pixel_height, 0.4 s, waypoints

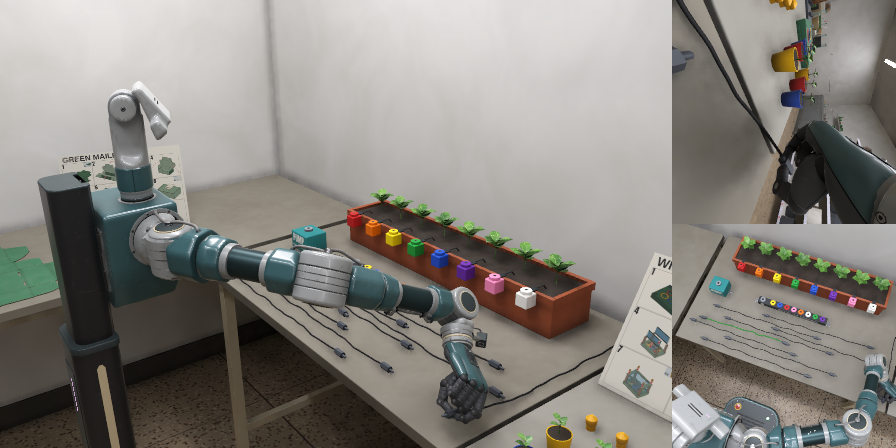R 186 798 1050, -53 74 -41, 58 -4 -81, 2, tips 18 34 106, 18 58 108, 7 45 62, -10 43 55, -22 42 51. Base. Camera 836, -1 35 94, 100 4 0

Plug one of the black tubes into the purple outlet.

R455370140512498474498t501512493i503486491m500499499r500500500l500500500 B500500500
